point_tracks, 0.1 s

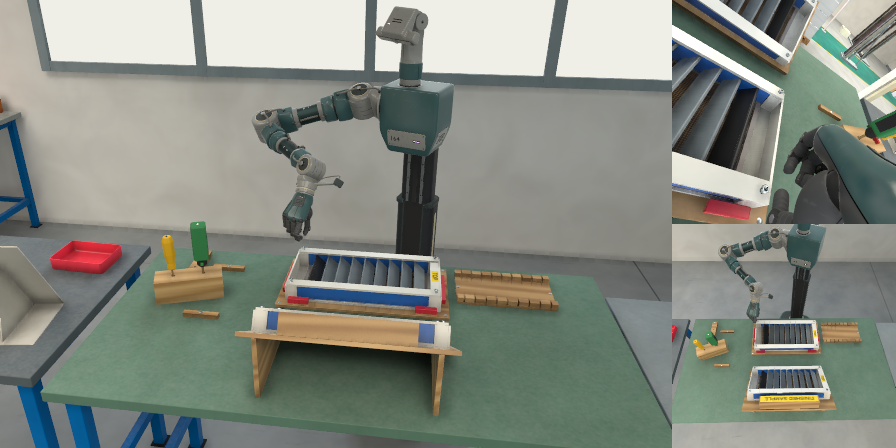R -105 45 1800, -1 89 45, -39 42 -82, 8, tips 17 30 106, 18 64 107, 7 44 74, -10 40 66, -21 39 59. Base. Camera 926, 0 -90 -43
0: (300.4, 202.4, 1.746)
1: (303.1, 235.4, 1.812)
2: (299.1, 239.4, 1.788)
3: (0.017, 0.030, 0.106)
4: (0.018, 0.064, 0.107)
5: (0.007, 0.044, 0.074)
6: (-0.010, 0.040, 0.066)
7: (-0.021, 0.039, 0.059)
base: (0.000, 0.000, 0.000)

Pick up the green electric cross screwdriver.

0: (300.3, 199.6, 1.742)
1: (303.0, 232.7, 1.808)
2: (299.1, 236.6, 1.785)
3: (0.017, 0.031, 0.106)
4: (0.018, 0.063, 0.107)
